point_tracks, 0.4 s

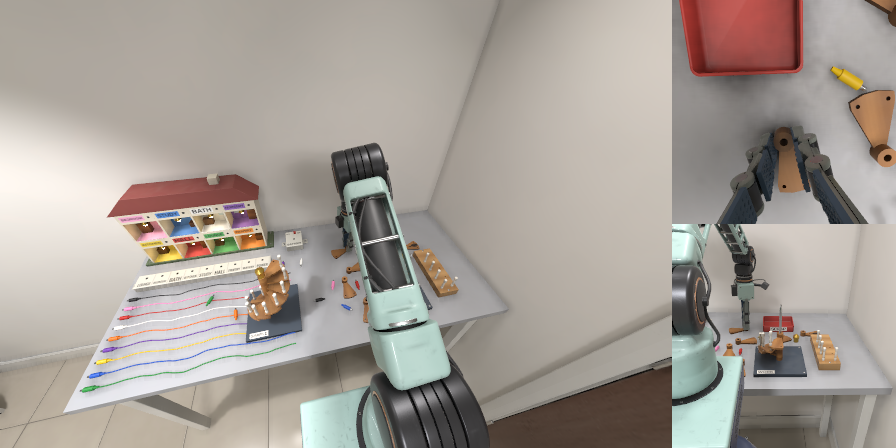R 49 89 945, 0 75 67, 43 60 -67, 20. Base. Camera 728, 0 -74 -67
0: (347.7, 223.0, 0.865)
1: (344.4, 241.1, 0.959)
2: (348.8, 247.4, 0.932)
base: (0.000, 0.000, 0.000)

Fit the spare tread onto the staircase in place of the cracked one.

0: (350.0, 216.4, 0.834)
1: (347.1, 237.5, 0.920)
2: (350.1, 240.4, 0.908)
